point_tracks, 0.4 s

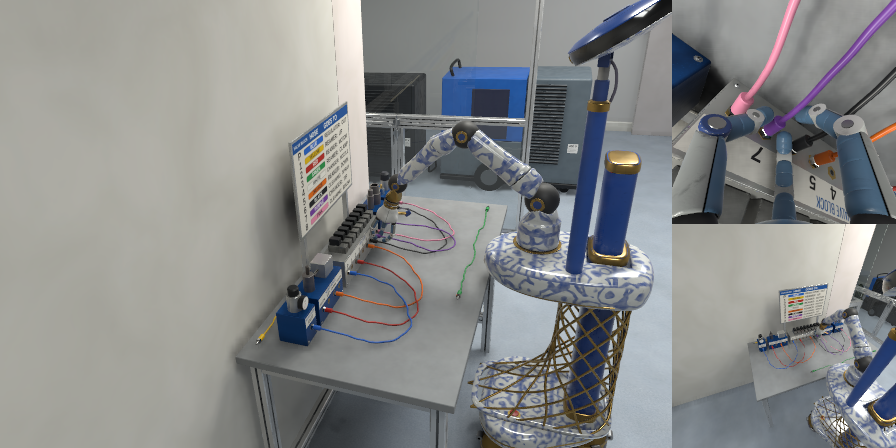R 181 49 2215, -22 81 54, -21 50 -84, 26, tips 0 -21 146, 18 11 147, -18 11 147. Base. Camera 1928, -7 -89 -45
0: (387.5, 210.8, 2.150)
1: (380.2, 232.2, 2.234)
2: (378.6, 238.1, 2.195)
3: (0.000, -0.021, 0.146)
4: (0.018, 0.011, 0.147)
5: (-0.018, 0.011, 0.147)
base: (0.000, 0.000, 0.000)

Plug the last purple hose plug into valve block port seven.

0: (394.7, 203.8, 2.114)
1: (387.1, 226.1, 2.199)
2: (387.4, 233.6, 2.147)
3: (0.000, -0.025, 0.147)
4: (0.021, 0.013, 0.147)
5: (-0.031, 0.012, 0.147)
